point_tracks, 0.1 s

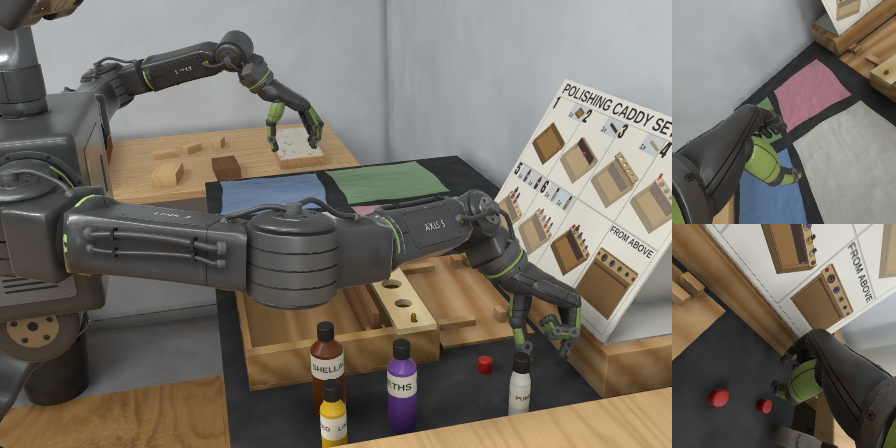R 286 175 945, 9 99 14, 98 -11 16, 18, tips 15 24 124, 15 70 126, 6 43 74, -10 40 66, -21 39 60. L -87 -168 1453, 4 92 38, -98 12 -18, 65, tips 15 -7 124, 21 -87 125, 4 -87 125, -13 -87 122, -28 -90 109. Base. Camera 591, -5 -92 -39
0: (541.5, 265.4, 0.928)
1: (532.6, 353.9, 0.942)
2: (558.9, 350.0, 0.948)
3: (0.015, 0.024, 0.124)
4: (0.015, 0.070, 0.126)
5: (0.006, 0.043, 0.074)
6: (-0.010, 0.040, 0.066)
7: (-0.021, 0.039, 0.060)
10: (289.3, 85.3, 1.407)
11: (272.8, 144.7, 1.445)
12: (313.2, 140.7, 1.460)
13: (0.015, -0.007, 0.124)
14: (0.021, -0.087, 0.125)
15: (0.004, -0.087, 0.125)
16: (-0.013, -0.087, 0.122)
17: (-0.028, -0.090, 0.109)
base: (0.000, 0.000, 0.000)

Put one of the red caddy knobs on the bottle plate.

0: (539.6, 265.1, 0.930)
1: (530.5, 353.5, 0.943)
2: (557.0, 349.5, 0.949)
3: (0.015, 0.023, 0.125)
4: (0.015, 0.071, 0.125)
10: (289.4, 85.2, 1.406)
11: (273.0, 144.6, 1.445)
12: (313.3, 140.6, 1.460)
